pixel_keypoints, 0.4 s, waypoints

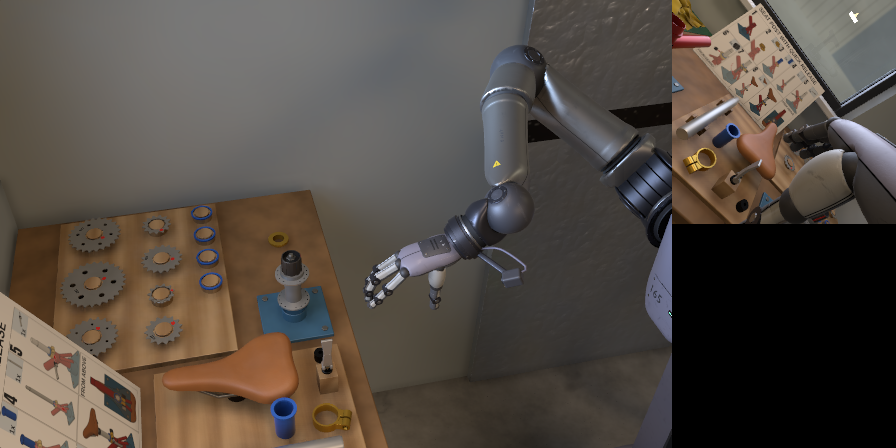R 98 112 1134, -28 76 58, -94 -9 -33, 81, tips 13 -10 103, 18 89 104, 3 90 105, -11 90 102. Base. Camera 1044, -1 -76 -65

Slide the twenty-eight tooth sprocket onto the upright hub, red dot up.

R595521500i500500500r500500500 B573424449
